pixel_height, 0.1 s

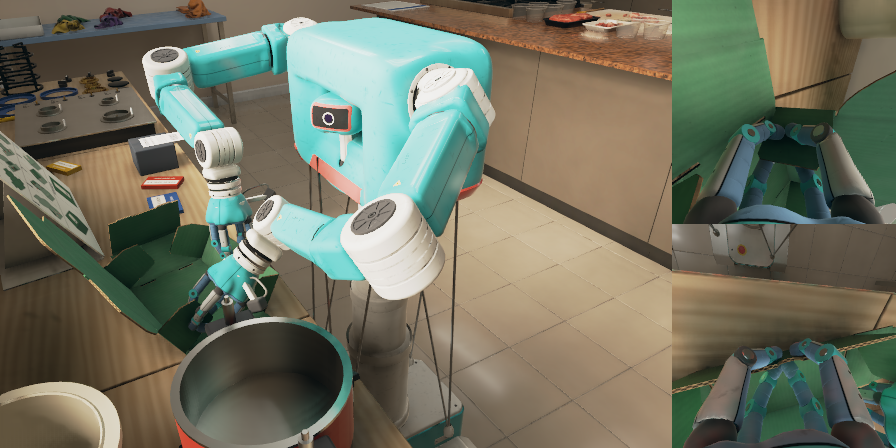R -213 556 849, 5 97 -22, -21 -21 -96, 3, tips 0 -12 123, 18 0 123, 0 4 122, -9 0 124. L -247 560 667, -67 67 -31, -8 -48 -87, 6, tips 0 11 123, 9 0 121, 0 -9 123, -7 0 123. Base. Camera 607, -2 50 87, 100 4 0

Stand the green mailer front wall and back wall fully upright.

R233259052500504497497t500513492i479500489m500483489r522500486 L207327022496495504494t500487492i483500490m500520487r519500488 B500500500
